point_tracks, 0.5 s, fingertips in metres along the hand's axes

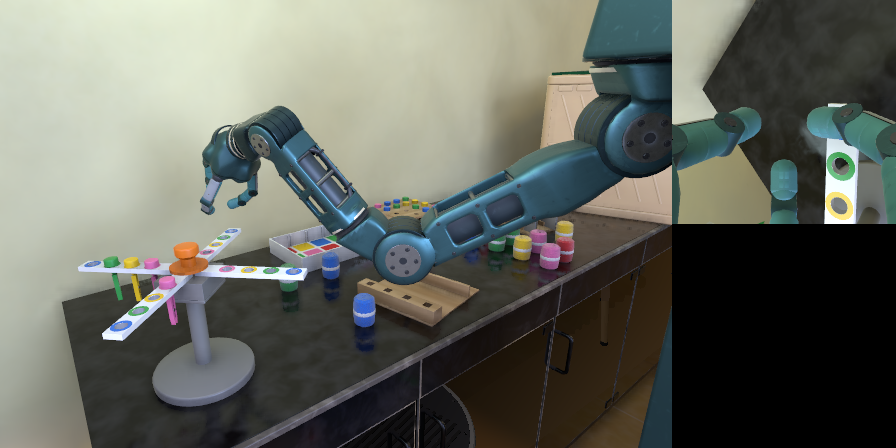R -225 -47 826, -41 61 68, 57 75 -33, 36, tips 0 -26 152, 23 13 152, -23 13 152. Base. Camera 475, -4 -95 -32
0: (233.2, 153.2, 0.745)
1: (210.6, 187.9, 0.836)
2: (224.5, 209.2, 0.817)
3 thumb: (0.000, -0.026, 0.152)
4 index: (0.023, 0.013, 0.152)
5 middle: (-0.023, 0.013, 0.152)
base: (0.000, 0.000, 0.000)

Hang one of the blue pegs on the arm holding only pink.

0: (285.2, 148.8, 0.849)
1: (267.0, 178.6, 0.949)
2: (277.3, 197.8, 0.926)
4 index: (0.022, 0.013, 0.153)
5 middle: (-0.024, 0.014, 0.153)
